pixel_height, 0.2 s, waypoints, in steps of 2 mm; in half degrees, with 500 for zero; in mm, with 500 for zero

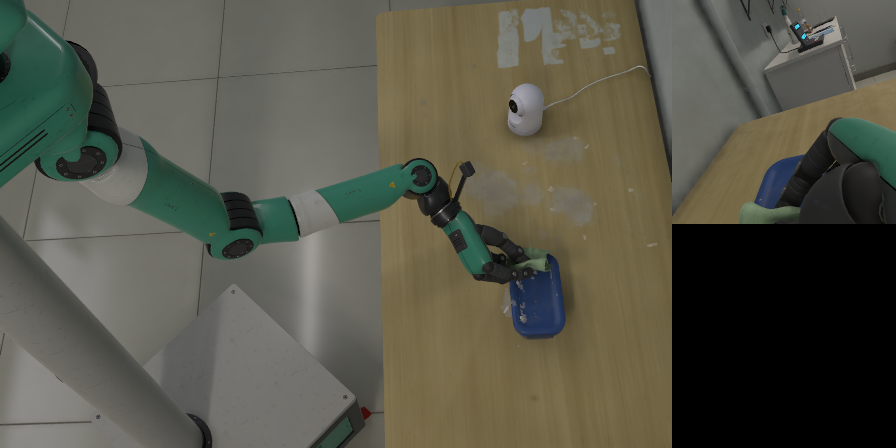R 161 1578 760, 82 57 -6, -7 0 -100, 0, tips 23 50 151, 26 72 154, 9 56 78. Camera 2396, -11 87 48, 99 13 0

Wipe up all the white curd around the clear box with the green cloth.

R522268409500500500500t502522491i503477490m500500501
